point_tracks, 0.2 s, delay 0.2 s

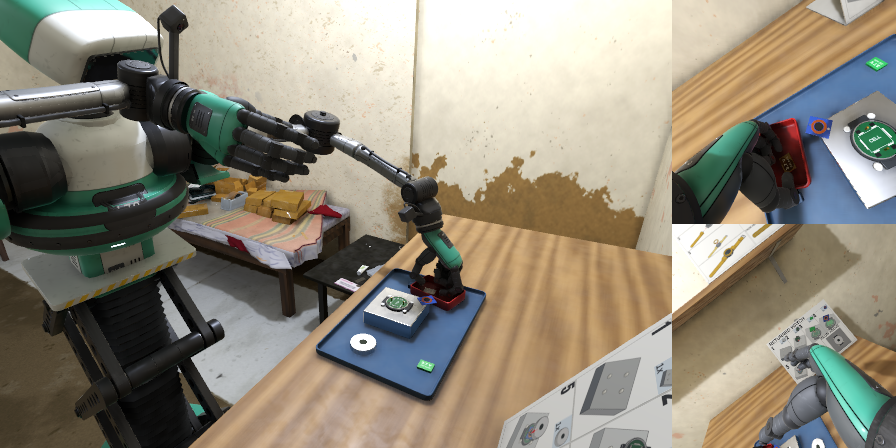R -54 -116 538, 88 17 44, 34 42 -84, 96, tips 15 -12 123, 21 106 124, 4 106 125, -13 107 122, -28 104 102. L 208 147 890, -26 89 38, -83 -41 38, 20, tips 17 -23 106, 17 -71 108, 6 -43 74, -10 -40 66, -22 -39 60. Base. Camera 502, -3 -92 -39
0: (201.7, 109.3, 0.486)
1: (284.4, 126.2, 0.587)
2: (306.7, 146.9, 0.489)
3: (0.015, -0.012, 0.123)
4: (0.021, 0.106, 0.124)
5: (0.004, 0.106, 0.125)
6: (-0.013, 0.107, 0.122)
7: (-0.028, 0.104, 0.102)
10: (449.6, 242.5, 0.844)
11: (421.3, 285.7, 0.898)
12: (437.9, 294.2, 0.882)
13: (0.017, -0.023, 0.106)
14: (0.017, -0.071, 0.108)
15: (0.006, -0.043, 0.074)
16: (-0.010, -0.040, 0.066)
17: (-0.022, -0.039, 0.060)
base: (0.000, 0.000, 0.000)

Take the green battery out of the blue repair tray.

0: (201.7, 109.4, 0.486)
1: (284.3, 126.3, 0.587)
2: (306.7, 146.9, 0.489)
10: (450.1, 239.0, 0.841)
11: (421.7, 282.6, 0.895)
12: (438.3, 291.1, 0.879)
13: (0.017, -0.022, 0.106)
17: (-0.021, -0.039, 0.060)
